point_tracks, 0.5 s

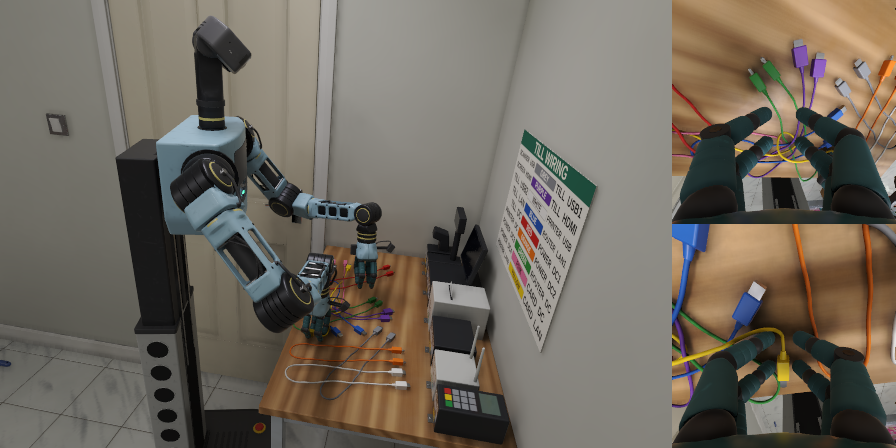R -56 312 1198, -6 91 41, -31 37 -87, 18, tips 19 -17 132, 19 17 131, -19 17 131, -19 -17 131. L 90 184 1315, -3 98 22, 13 22 -97, 24, tips 18 20 131, 19 -20 131, -19 -20 131, -19 20 131. Base. Camera 798, 6 -91 -41
0: (317.3, 296.3, 1.148)
1: (317.8, 327.1, 1.214)
2: (313.2, 335.0, 1.181)
3: (0.019, -0.017, 0.132)
4: (0.019, 0.017, 0.131)
5: (-0.019, 0.017, 0.131)
6: (-0.019, -0.017, 0.131)
10: (365.4, 244.5, 1.289)
11: (364.9, 283.4, 1.293)
12: (362.1, 278.5, 1.336)
13: (0.018, 0.020, 0.131)
14: (0.019, -0.020, 0.131)
15: (-0.019, -0.020, 0.131)
16: (-0.019, 0.020, 0.131)
base: (0.000, 0.000, 0.000)

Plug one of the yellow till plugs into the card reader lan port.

0: (317.3, 296.4, 1.148)
1: (317.8, 327.2, 1.214)
2: (313.2, 335.0, 1.181)
3: (0.019, -0.017, 0.131)
5: (-0.019, 0.018, 0.131)
6: (-0.019, -0.018, 0.131)
10: (362.2, 260.6, 1.292)
11: (369.6, 298.4, 1.300)
12: (360.8, 294.7, 1.335)
15: (-0.019, -0.021, 0.131)
16: (-0.019, 0.021, 0.131)
